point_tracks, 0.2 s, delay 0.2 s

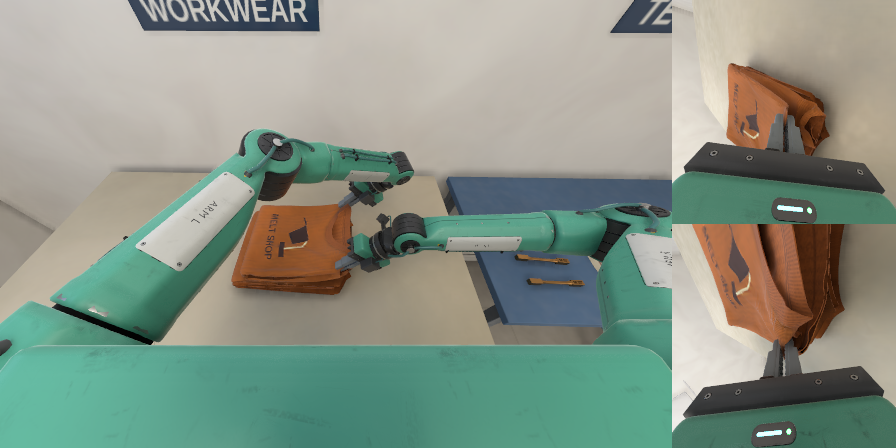R 14 113 611, -70 44 55, 71 42 56, 5. L 24 -63 738, -70 43 56, 71 42 56, 4. Base. Head 0 53. Camera 676, 0 -60 -80
0: (375.6, 247.8, 0.545)
1: (337.0, 263.1, 0.604)
2: (343.3, 266.0, 0.618)
10: (371.4, 184.5, 0.671)
11: (344.9, 205.5, 0.745)
12: (339.9, 202.1, 0.732)
base: (0.000, 0.000, 0.000)
head: (0.000, 0.919)

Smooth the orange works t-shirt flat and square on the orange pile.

0: (373.7, 248.2, 0.543)
1: (333.8, 262.7, 0.600)
2: (342.8, 266.7, 0.620)
10: (371.4, 184.5, 0.671)
11: (344.6, 205.3, 0.744)
12: (340.2, 202.3, 0.732)
head: (0.000, 0.918)
